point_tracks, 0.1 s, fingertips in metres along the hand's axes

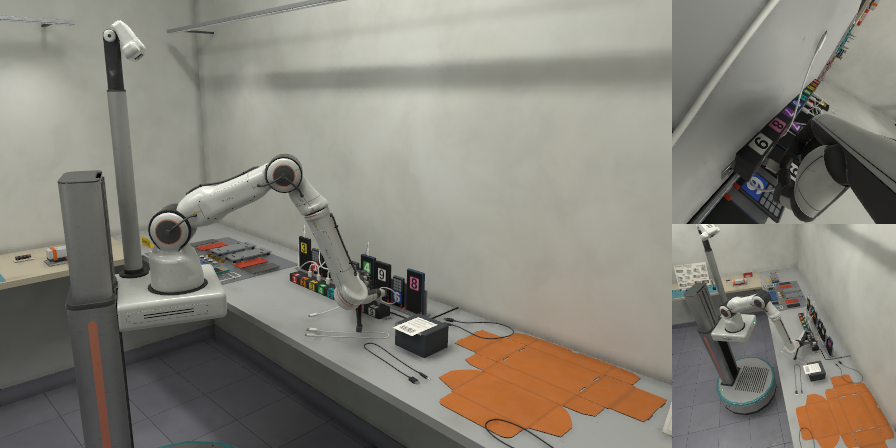R 154 239 1899, 76 4 64, -64 -1 77, 0, tips 23 57 155, 27 74 157, 9 64 89, -14 61 79, -31 60 72. Base. Camera 1538, -1 -97 -24
0: (353.6, 292.6, 1.821)
1: (381.0, 291.5, 1.891)
2: (377.0, 290.9, 1.906)
3 thumb: (0.023, 0.057, 0.155)
4 index: (0.027, 0.074, 0.157)
5 middle: (0.009, 0.064, 0.089)
6 ring: (-0.014, 0.061, 0.079)
7 little: (-0.031, 0.060, 0.072)
base: (0.000, 0.000, 0.000)

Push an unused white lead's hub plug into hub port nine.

0: (354.9, 293.6, 1.814)
1: (381.9, 292.9, 1.886)
2: (377.8, 291.7, 1.901)
3 thumb: (0.026, 0.066, 0.150)
4 index: (0.028, 0.065, 0.152)
5 middle: (0.009, 0.063, 0.090)
6 ring: (-0.015, 0.062, 0.079)
